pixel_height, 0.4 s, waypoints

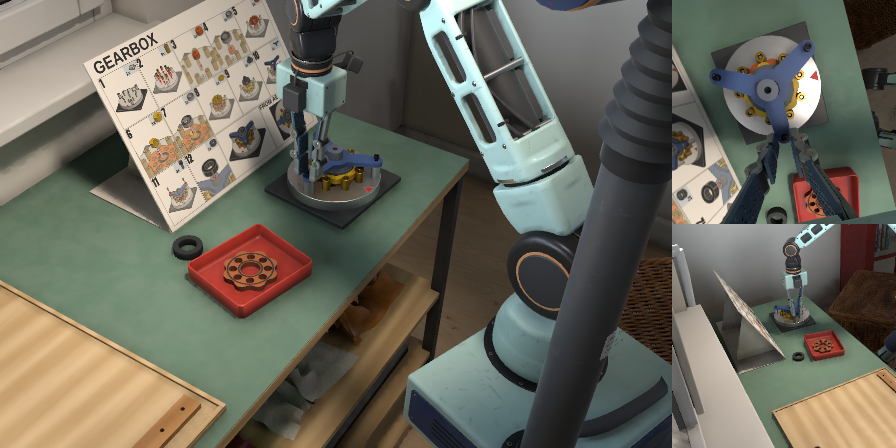R -15 814 1148, -1 100 0, 79 0 -61, 19. Base. Camera 903, 2 63 77, 100 -4 0

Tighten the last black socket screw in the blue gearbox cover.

R310152112500471500500 B500500500
